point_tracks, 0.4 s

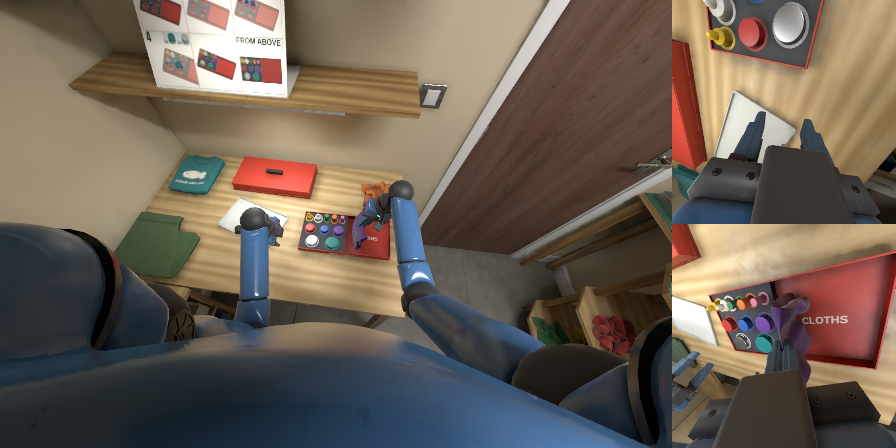R 104 -5 865, -43 41 81, 89 33 31, 3. L -226 48 858, 3 26 96, -13 96 -26, 51. Base. Camera 866, 0 -51 -86
0: (380.2, 207.2, 0.769)
1: (359.3, 220.6, 0.862)
2: (364.5, 222.6, 0.869)
10: (265.7, 228.0, 0.742)
11: (274.2, 244.7, 0.849)
12: (277.9, 226.7, 0.867)
base: (0.000, 0.000, 0.000)

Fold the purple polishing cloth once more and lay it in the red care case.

0: (389.9, 214.0, 0.796)
1: (366.5, 225.2, 0.884)
2: (370.5, 227.0, 0.892)
10: (265.7, 227.9, 0.743)
11: (274.2, 244.7, 0.849)
12: (277.9, 226.7, 0.867)
